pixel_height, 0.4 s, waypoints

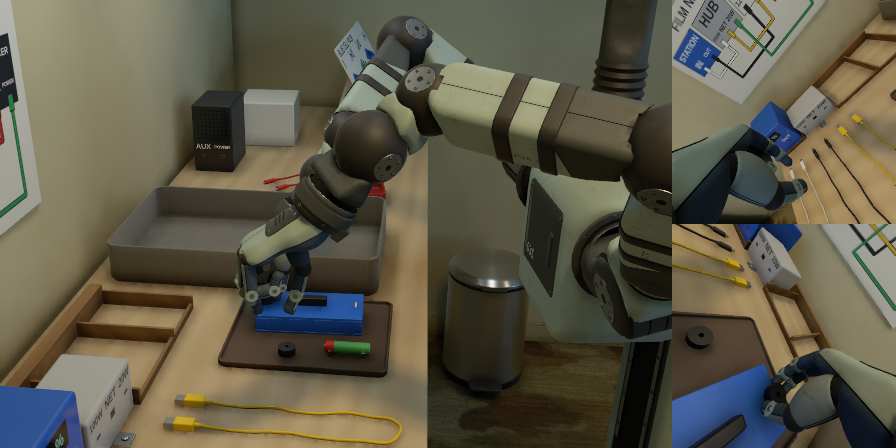R -101 583 1051, 1 100 0, -95 1 -32, 18, tips 14 24 104, 20 55 105, 5 55 105, -8 36 47. L -62 408 716, 0 100 0, 100 0 5, 11, tips 13 -23 104, 13 -56 105, 5 -37 62, -8 -34 56. Base. Camera 630, 0 40 92, 100 -1 0

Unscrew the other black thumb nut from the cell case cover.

R266293048499395499486t498505499i499497499m500498499r500499501 L272304221500500500501t500500500i500499501m500500500r501500500 B500500500
